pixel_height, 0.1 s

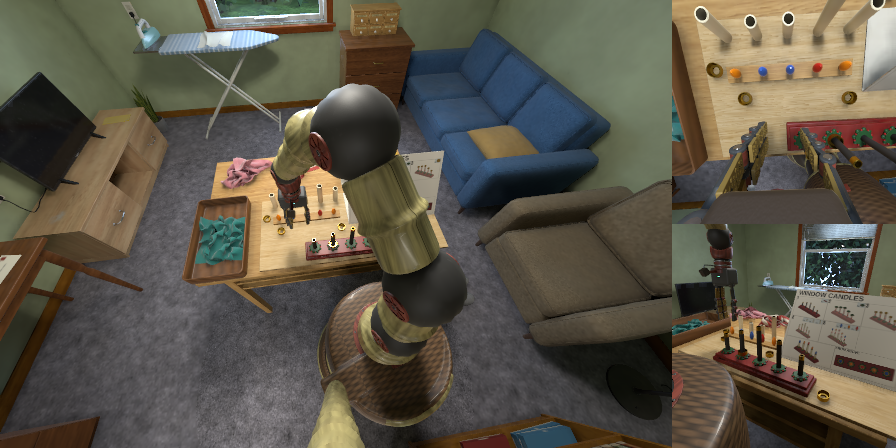R -144 754 472, 1 100 0, 99 -1 12, 52. Camera 925, 0 85 52, 100 0 0

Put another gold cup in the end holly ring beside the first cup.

R289221139500500501500
